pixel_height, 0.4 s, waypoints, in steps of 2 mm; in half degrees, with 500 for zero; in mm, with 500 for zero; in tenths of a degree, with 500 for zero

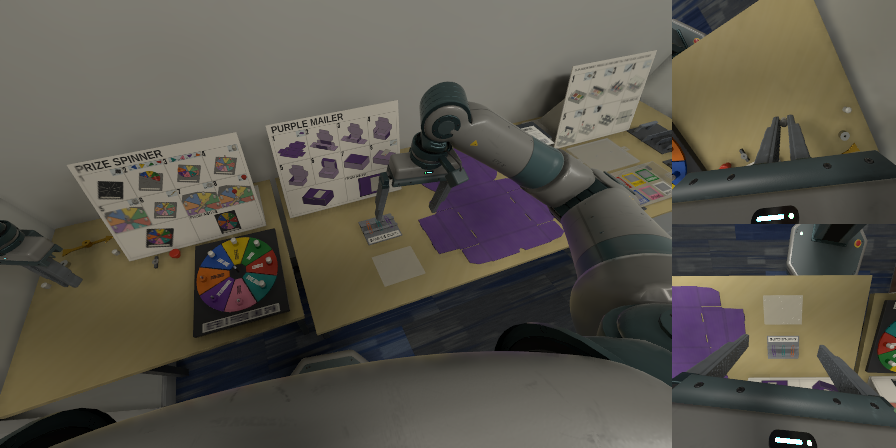R 172 498 372, 0 100 0, -99 0 -17, 128. L -678 622 238, -1 100 -10, -100 -1 4, 14. Base. Camera 1517, 0 83 55, 100 0 0

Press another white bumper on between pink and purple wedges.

R405209510 L136284448500502499486 B500500500
